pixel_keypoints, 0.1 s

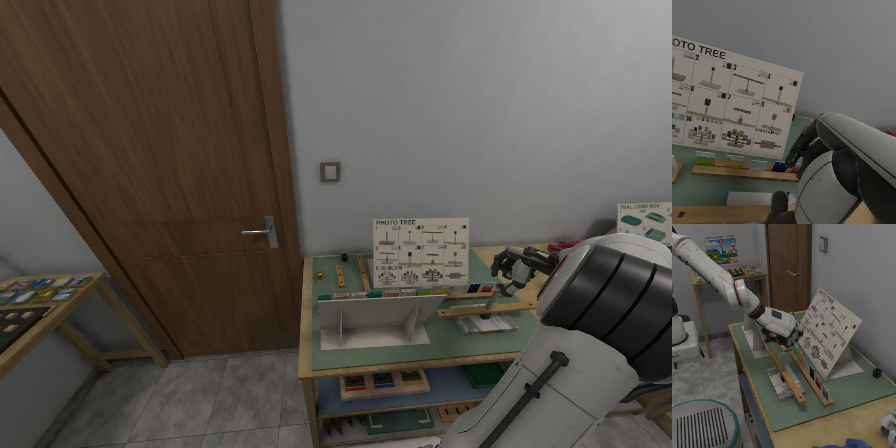R 535 197 753, -27 76 58, 29 -51 81, 23, tips 24 36 154, 24 97 156, 9 62 105, -14 57 94, -30 55 84. Base. Camera 775, 0 -85 -53

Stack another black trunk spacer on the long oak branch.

R666542518641581530640572516t500500499i500500500m500500500r500501499l500500500 B500500500
